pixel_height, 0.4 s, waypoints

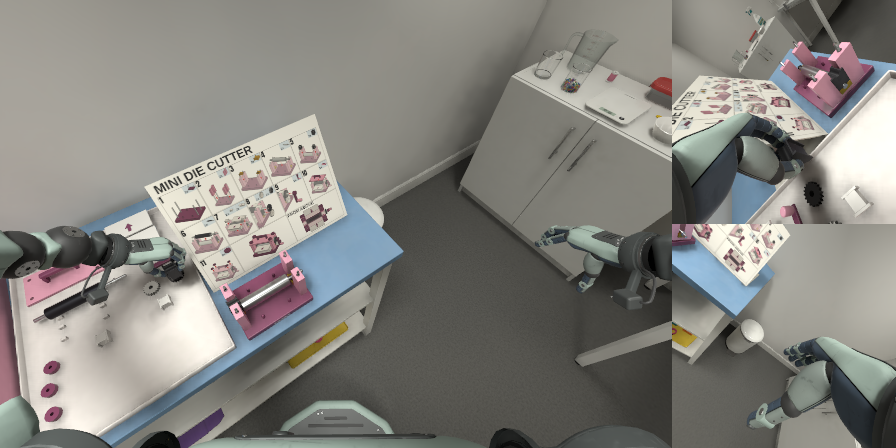R 409 503 266, 1 100 2, -35 -1 94, 81, tips 13 -10 103, 18 89 104, 4 90 105, -10 90 102. L -366 621 314, -1 100 1, -82 0 -57, 21, tips 13 -23 104, 18 -56 105, 3 -57 105, -11 -51 102. Base. Head 0 55. Camera 743, 0 82 58, 100 0 0

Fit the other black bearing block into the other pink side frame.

R560263240499500501500t500500500i500499500m500501499r500500500 L197256167499501499485t501489497i500508498m500505498r500499500 B500499500
